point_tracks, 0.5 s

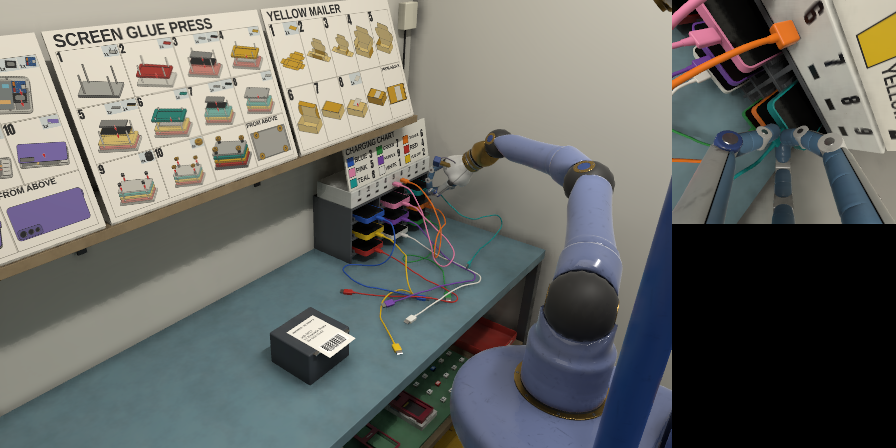R 272 -102 1591, -58 41 71, 32 -69 65, 4, tips 0 -14 146, 4 2 141, -11 5 146. Base. Camera 759, 0 -89 -45
0: (460.5, 167.3, 1.506)
1: (428.9, 190.0, 1.583)
2: (430.6, 184.6, 1.599)
3: (0.000, -0.014, 0.146)
4: (0.004, 0.002, 0.141)
5: (-0.011, 0.005, 0.146)
base: (0.000, 0.000, 0.000)

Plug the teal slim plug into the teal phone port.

0: (460.8, 167.5, 1.505)
1: (429.0, 190.6, 1.581)
2: (431.0, 184.2, 1.600)
3: (0.000, -0.017, 0.146)
4: (0.005, 0.003, 0.141)
5: (-0.014, 0.006, 0.146)
